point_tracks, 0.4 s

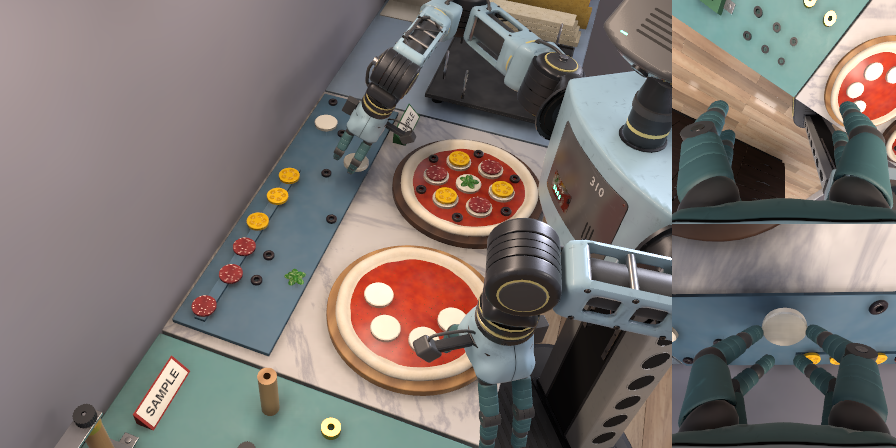R 27 -138 1342, -34 54 77, -37 68 -64, 43, tips 19 -29 131, 19 30 131, -19 19 129, -19 -19 129. L 166 189 779, -1 68 73, -22 -72 66, 112, tips 19 66 131, 19 -66 131, -19 -66 131, -19 66 131. Base. Camera 964, 2 -68 -73
0: (372.1, 111.8, 1.250)
1: (354.5, 142.9, 1.362)
2: (343.1, 162.4, 1.322)
3: (0.019, -0.029, 0.131)
4: (0.019, 0.030, 0.131)
5: (-0.019, 0.019, 0.129)
6: (-0.019, -0.019, 0.129)
10: (500.5, 328.9, 0.691)
11: (460.6, 340.4, 0.822)
12: (502.2, 442.1, 0.735)
13: (0.019, 0.066, 0.131)
14: (0.019, -0.066, 0.131)
15: (-0.019, -0.066, 0.131)
16: (-0.019, 0.066, 0.131)
base: (0.000, 0.000, 0.000)

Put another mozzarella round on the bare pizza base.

0: (393.5, 151.8, 1.174)
1: (371.8, 184.0, 1.282)
2: (363.0, 200.8, 1.251)
3: (0.019, -0.025, 0.130)
4: (0.019, 0.023, 0.130)
5: (-0.019, 0.018, 0.129)
6: (-0.019, -0.018, 0.129)
10: (500.8, 329.3, 0.691)
11: (460.7, 340.5, 0.822)
12: (502.3, 442.4, 0.735)
